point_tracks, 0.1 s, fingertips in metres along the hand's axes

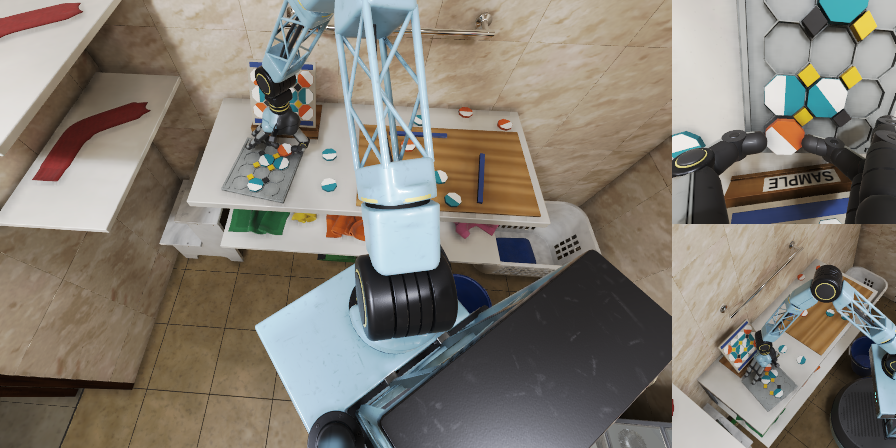R -174 -259 1078, -5 48 88, -97 -23 7, 41, tips 0 -33 158, 30 119 162, 0 32 161, -30 120 161. Camera 853, 0 -48 -88
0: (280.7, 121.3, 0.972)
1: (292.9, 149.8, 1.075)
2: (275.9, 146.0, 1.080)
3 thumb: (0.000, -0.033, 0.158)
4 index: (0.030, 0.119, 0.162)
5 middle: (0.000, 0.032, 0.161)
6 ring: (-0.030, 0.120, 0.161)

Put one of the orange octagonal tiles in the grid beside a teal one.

0: (280.9, 121.3, 0.973)
1: (290.6, 149.3, 1.077)
2: (277.7, 146.4, 1.080)
3 thumb: (0.000, -0.030, 0.157)
4 index: (0.030, 0.121, 0.161)
5 middle: (0.000, 0.028, 0.159)
